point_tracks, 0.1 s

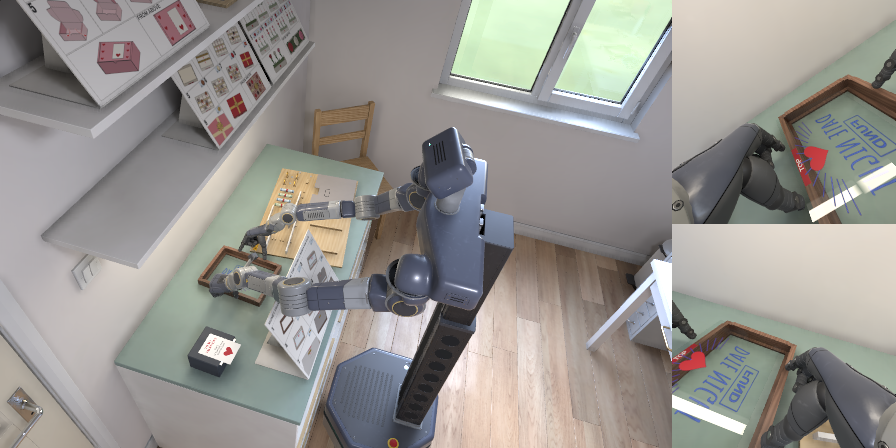R -339 116 1794, -24 90 36, -93 -32 18, 65, tips 13 -9 123, 15 99 126, 6 44 74, -10 40 66, -21 39 60. L -409 251 1650, -6 60 80, 94 32 -16, 47, tips 15 -5 126, 15 -89 128, 6 -44 69, -10 -40 61, -21 -40 55. Base. Camera 1422, 9 -70 -70
0: (256.1, 224.9, 1.751)
1: (260.5, 255.2, 1.787)
2: (241.5, 248.3, 1.802)
3: (0.013, -0.009, 0.123)
4: (0.015, 0.099, 0.126)
5: (0.006, 0.044, 0.074)
6: (-0.010, 0.040, 0.066)
7: (-0.021, 0.039, 0.060)
10: (220.1, 274.1, 1.554)
11: (232.7, 293.7, 1.644)
12: (216.7, 287.6, 1.655)
13: (0.015, -0.005, 0.126)
14: (0.015, -0.089, 0.128)
15: (0.006, -0.044, 0.069)
16: (-0.010, -0.040, 0.061)
17: (-0.021, -0.040, 0.055)
base: (0.000, 0.000, 0.000)

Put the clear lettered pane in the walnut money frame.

0: (256.0, 225.2, 1.751)
1: (258.9, 254.9, 1.788)
2: (242.8, 249.0, 1.801)
3: (0.015, 0.004, 0.126)
4: (0.015, 0.093, 0.128)
5: (0.006, 0.044, 0.072)
6: (-0.010, 0.040, 0.064)
7: (-0.021, 0.039, 0.058)
10: (220.0, 274.2, 1.554)
11: (233.2, 293.9, 1.644)
12: (216.1, 287.4, 1.656)
13: (0.016, -0.001, 0.126)
14: (0.015, -0.095, 0.127)
15: (0.006, -0.044, 0.070)
16: (-0.010, -0.040, 0.062)
17: (-0.020, -0.040, 0.056)
